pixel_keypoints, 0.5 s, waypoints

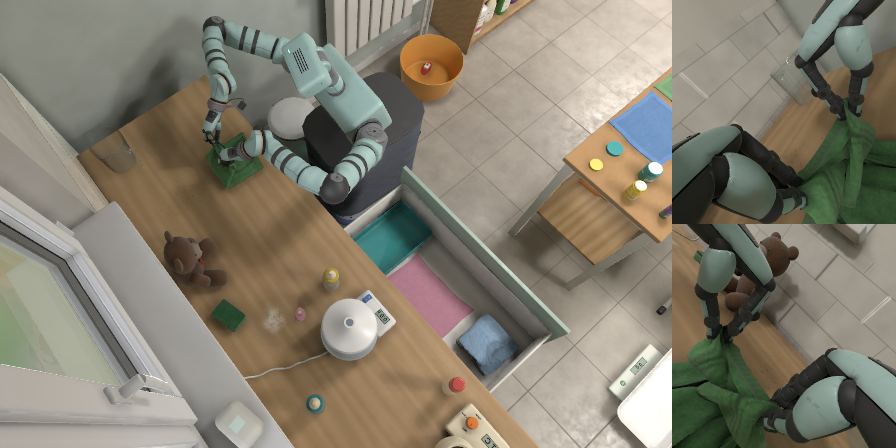R -423 -289 1764, -2 60 80, -56 66 -50, 0, tips 14 33 105, 18 44 106, 3 40 104. L -371 -211 1731, -23 29 93, 96 -7 26, 0, tips 13 -30 105, 18 -43 106, 4 -43 106. Base. Camera 1883, -1 -38 -93

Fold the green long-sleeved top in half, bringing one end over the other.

R385333522390372518386377517t505538476i496471483m501489493 L406384521403406517400405518t505461476i495528483m501514491 B500500500
